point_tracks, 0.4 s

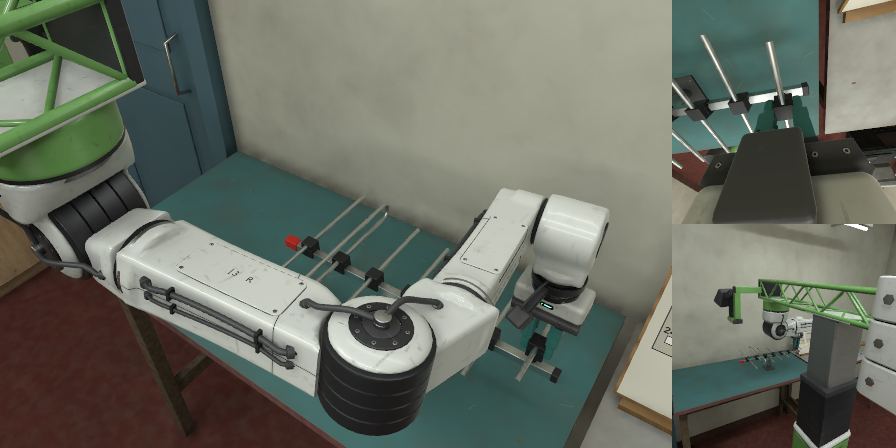R 305 177 841, 5 75 65, 79 37 -49, 25. Base. Camera 1656, -5 -76 -65
0: (554.7, 286.8, 0.762)
1: (524.0, 334.3, 0.852)
2: (553.3, 348.5, 0.830)
base: (0.000, 0.000, 0.000)

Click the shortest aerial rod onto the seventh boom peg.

0: (553.1, 290.7, 0.767)
1: (530.9, 341.3, 0.851)
2: (543.8, 347.6, 0.841)
